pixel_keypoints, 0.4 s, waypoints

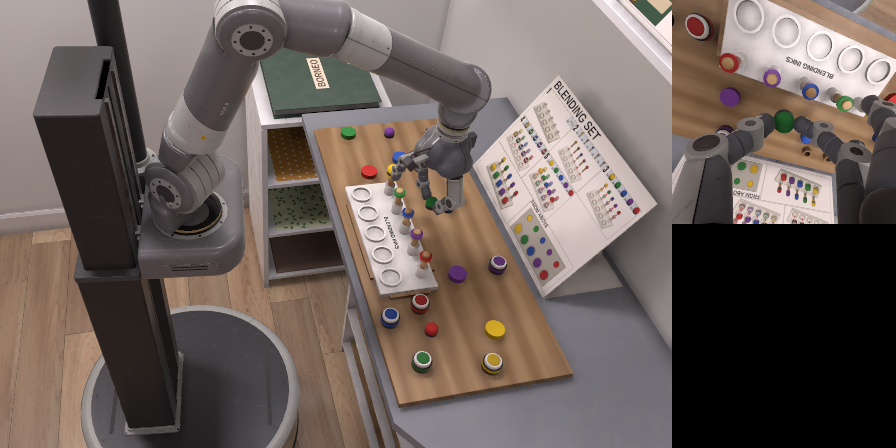R 200 -53 1350, -8 66 75, -49 -68 55, 20, tips 0 -22 175, 30 94 176, 0 21 177, -30 94 176. Base. Camera 1098, 7 -68 -73

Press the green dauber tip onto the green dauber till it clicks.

R583359537576429538568418530t500508497i500500500m500486495r500500500 B500500500
